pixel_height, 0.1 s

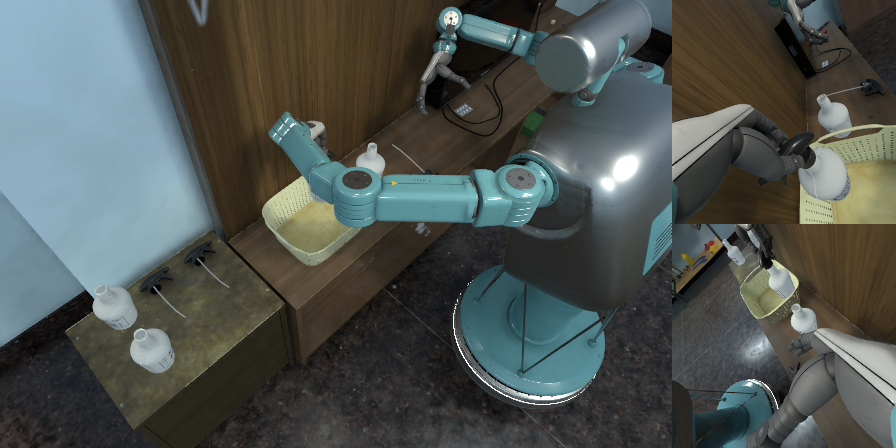R 324 947 1101, 43 43 -80, -79 61 -9, 96, tips 15 -23 117, 21 117 118, 4 117 119. L -40 990 932, 9 99 6, -30 8 -95, 10, tips 24 -35 124, 21 -63 125, 4 -56 123. Base. Camera 1225, 1 82 58, 100 -1 0

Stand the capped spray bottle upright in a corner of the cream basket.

R444100278t500500500i500499500m500500500 L317160205500500500490t496483494i499510497m500506497 B500500500
